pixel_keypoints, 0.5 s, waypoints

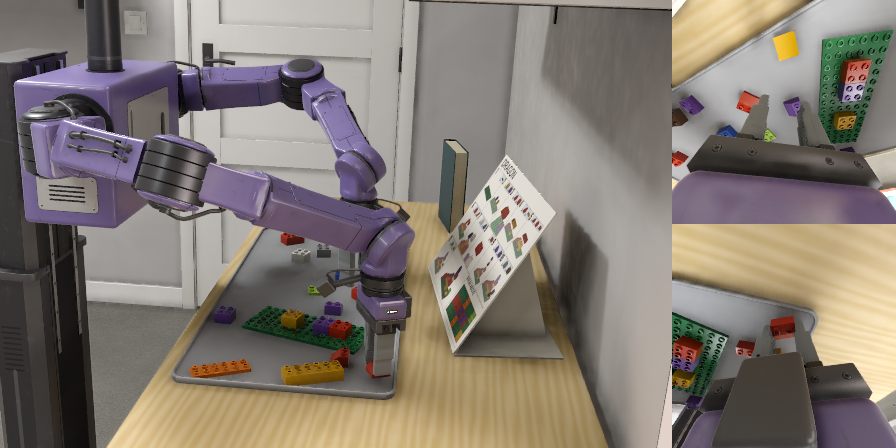R 67 219 1324, -3 95 31, 30 30 -91, 31. L 38 98 1563, -3 95 31, -68 21 -71, 42. Base. Camera 655, 3 -95 -31

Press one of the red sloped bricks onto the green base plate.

R543569503535670491544676515 L526492547511583551537575541 B500500500
